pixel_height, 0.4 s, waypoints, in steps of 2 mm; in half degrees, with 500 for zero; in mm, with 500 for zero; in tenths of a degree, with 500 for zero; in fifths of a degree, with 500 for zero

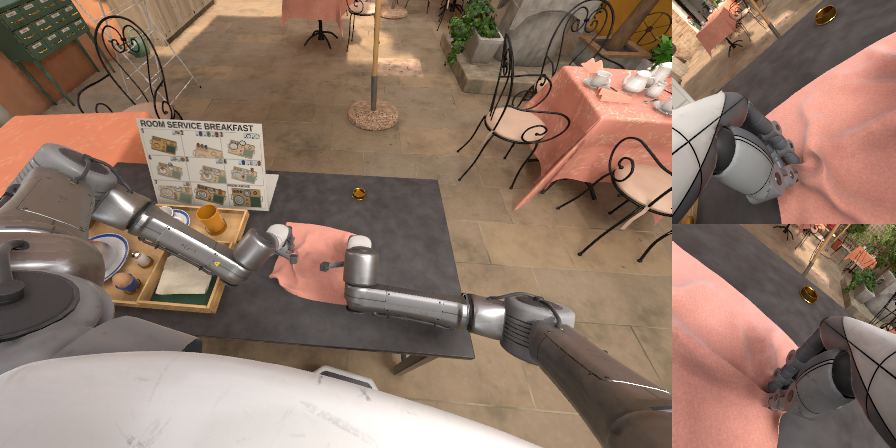R 55 726 375, 1 100 3, 13 -3 99, 0, tips 17 41 136, 26 55 136, 9 54 137, -11 46 60. L -157 730 413, 0 100 2, -14 2 -99, 0, tips 17 -43 133, 25 -57 135, 7 -56 133, -11 -46 61. Base. Head 14 54. Camera 1574, 0 82 58, 100 0 0

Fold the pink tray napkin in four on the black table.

R354256439500501500500t504528489i497488495m496486493r500500500 L282246437501500500500t502482493i498510496m499508497r500500500 B500500500
